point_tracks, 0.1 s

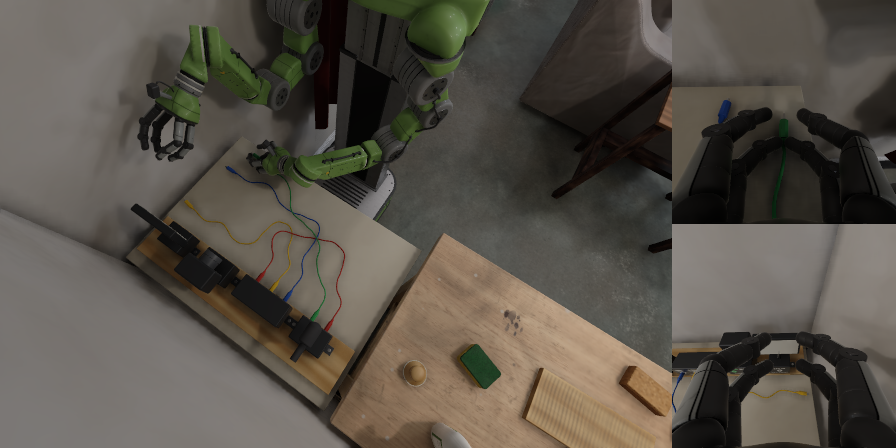R -407 -170 756, -51 84 20, -83 -54 17, 27, tips 18 -21 146, 18 21 146, -18 21 147, -18 -21 147. L -265 -234 1121, -70 -32 64, 61 -73 30, 26, tips 18 21 146, 18 -21 147, -18 -9 145, -18 9 145. Base. Camera 1007, 4 -35 -93
0: (180.0, 101.8, 0.732)
1: (166.1, 154.5, 0.752)
2: (151.2, 144.3, 0.760)
3: (0.018, -0.021, 0.146)
4: (0.018, 0.021, 0.146)
5: (-0.018, 0.021, 0.147)
6: (-0.018, -0.021, 0.147)
10: (277.9, 161.5, 1.044)
11: (262.0, 150.0, 1.128)
12: (252.7, 159.1, 1.114)
13: (0.018, 0.021, 0.146)
14: (0.018, -0.021, 0.147)
15: (-0.018, -0.009, 0.145)
16: (-0.018, 0.009, 0.145)
base: (0.000, 0.000, 0.000)

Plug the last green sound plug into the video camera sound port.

0: (180.1, 101.8, 0.732)
1: (166.1, 154.4, 0.752)
2: (151.4, 144.3, 0.760)
5: (-0.018, 0.022, 0.147)
6: (-0.018, -0.022, 0.147)
10: (278.4, 162.5, 1.032)
11: (260.4, 152.1, 1.114)
12: (251.9, 161.8, 1.099)
13: (0.018, 0.021, 0.147)
14: (0.018, -0.022, 0.147)
15: (-0.018, 0.007, 0.137)
16: (-0.018, -0.007, 0.137)
